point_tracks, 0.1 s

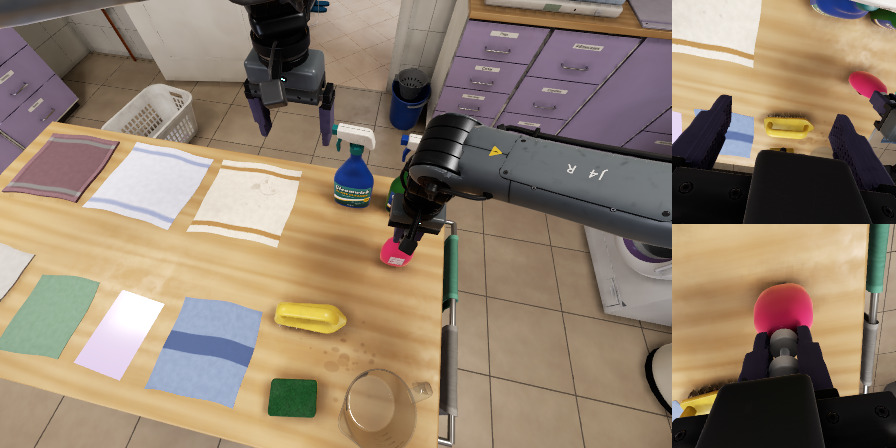R 151 27 609, 0 48 88, 98 18 -10, 25. L -66 -155 462, 0 48 88, 98 18 -10, 94. Base. Camera 1572, 0 -48 -88
0: (418.6, 206.3, 0.503)
1: (393.8, 233.6, 0.611)
2: (414.8, 237.5, 0.607)
10: (283.2, 56.4, 0.356)
11: (328.8, 134.3, 0.456)
12: (262.1, 124.0, 0.467)
base: (0.000, 0.000, 0.000)

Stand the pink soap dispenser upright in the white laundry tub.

0: (422.4, 198.2, 0.482)
1: (398.4, 228.4, 0.589)
2: (415.3, 231.5, 0.586)
10: (283.3, 56.0, 0.356)
11: (328.9, 134.0, 0.456)
12: (262.2, 123.7, 0.467)
